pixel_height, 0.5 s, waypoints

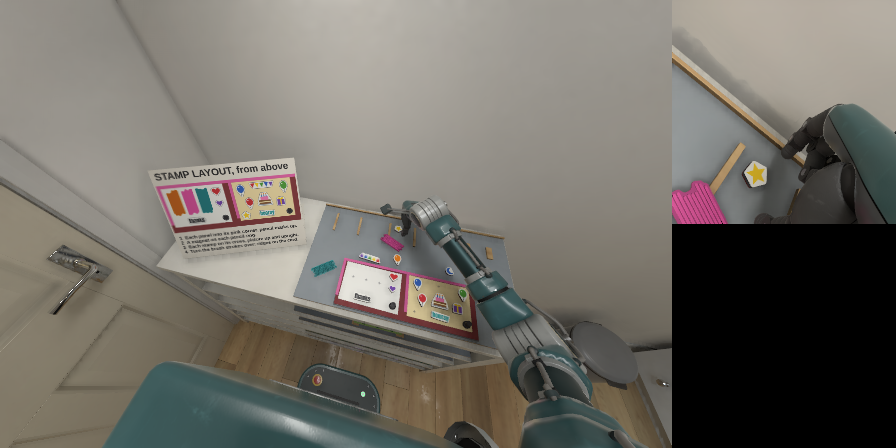R 233 631 452, 1 100 -1, 16 1 99, 36, tips 15 12 124, 15 81 125, 6 43 74, -10 40 66, -21 40 59. Base. Head 14 54. Camera 696, 0 81 59, 100 0 0

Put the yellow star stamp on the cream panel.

R400223050501492500501t500500500i500500500m500500500r500500500l500500500 B500500500
